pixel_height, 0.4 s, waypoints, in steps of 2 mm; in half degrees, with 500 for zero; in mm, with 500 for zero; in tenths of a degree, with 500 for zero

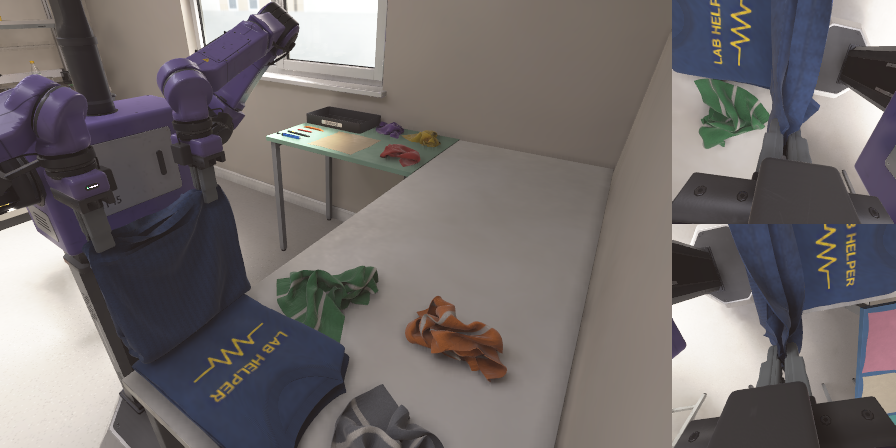R -383 334 514, 3 100 -2, 82 -4 -58, 9. L -261 334 689, 2 100 -2, -82 3 58, 9. Base. Camera 1416, 0 50 86, 100 0 0

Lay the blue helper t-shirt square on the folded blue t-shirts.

R163317494501499502497 L259254494501499502497
